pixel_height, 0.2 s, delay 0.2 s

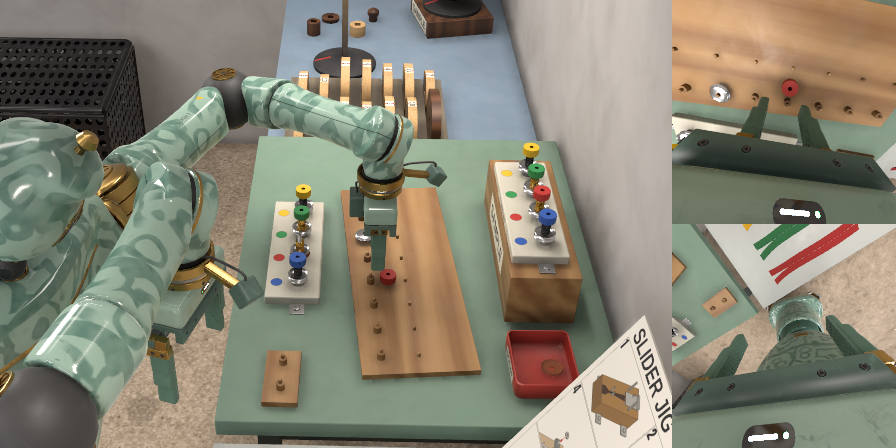R -156 783 780, 0 100 0, -32 0 -95, 110. L 70 948 1166, 0 100 0, -1 0 -100, 42. Base. Camera 1014, 0 61 79, 100 -1 0

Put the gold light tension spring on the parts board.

R191353231500500500500 L325222099500500500500 B500500500
